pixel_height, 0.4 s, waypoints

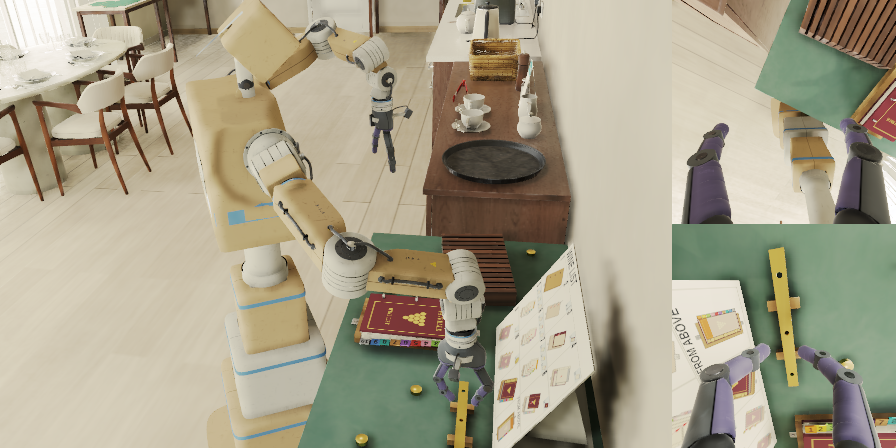R 203 926 929, 6 100 -1, -92 6 39, 32, tips 0 -25 146, 0 24 146. L 95 703 1651, 0 100 0, 28 0 -96, 126, tips 0 75 146, 0 -74 147. Base. Camera 1007, -3 48 88, 100 6 0

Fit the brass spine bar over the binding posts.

R467398068501479507499t500500500i500500500 L382157304500500500500 B500500500
